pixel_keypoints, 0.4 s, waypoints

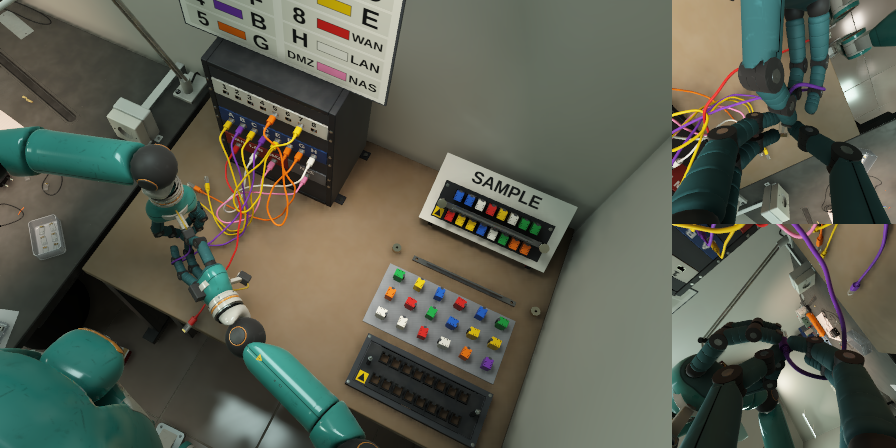R -295 33 1085, -57 -73 38, -42 66 62, 11, tips 0 -7 145, 12 11 143, -12 31 147. L -300 10 1089, -5 43 90, -87 43 -25, 7, tips 0 13 145, 12 -11 146, -12 -11 146. Base. Camera 1171, 3 -43 -90

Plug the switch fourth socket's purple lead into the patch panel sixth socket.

R379594500350519503348529497t500515493i500479488m500502500 L334464500340512499355501500t500503501i500497500m500498500 B500500500
